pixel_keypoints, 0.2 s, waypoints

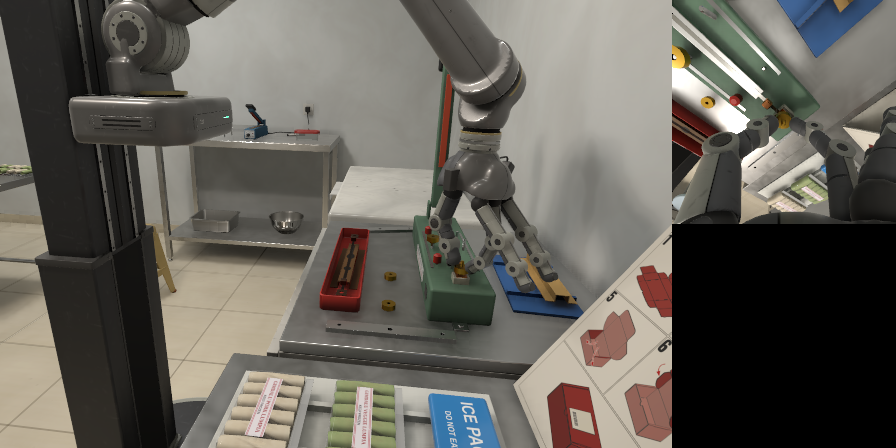R 210 55 684, -3 95 32, 59 27 -76, 14, tips 0 -19 176, 30 125 157, 0 18 178, -30 125 157. Base. Camera 366, 3 -95 -32

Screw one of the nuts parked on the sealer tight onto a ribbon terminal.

R635445502622545503629556501t500500500i500500500m500499500r500500501 B500500500
